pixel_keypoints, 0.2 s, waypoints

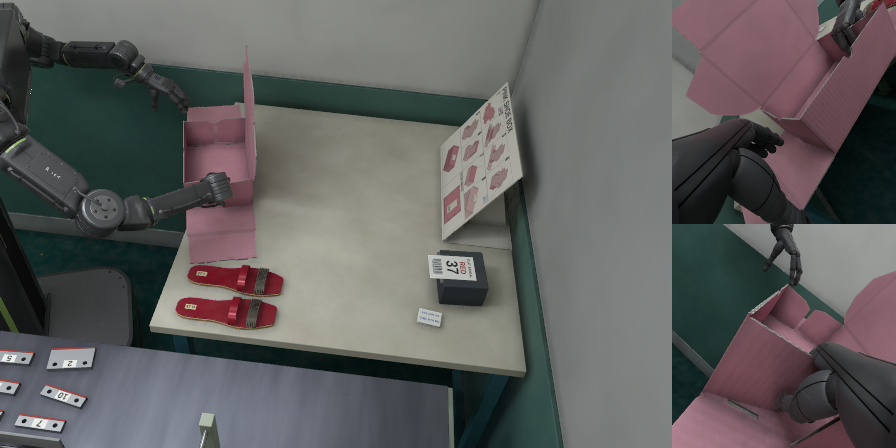R -350 -77 1755, -21 54 82, -4 -84 54, 0, tips 9 39 103, 18 45 106, 3 50 107, -11 39 102, -23 41 92. L -509 -351 1919, 12 72 69, -97 -6 24, 81, tips 13 11 103, 18 -89 104, 3 -89 105, -10 -90 102, -24 -88 86. Base. Camera 2045, 6 -70 -71

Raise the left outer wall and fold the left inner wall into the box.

R377423504375468502375455505t510536473i498474486m501483492r500500500l500500500 L314271530313321530340322526t500499500i500500500m500500500r499500501l500500500 B500500500
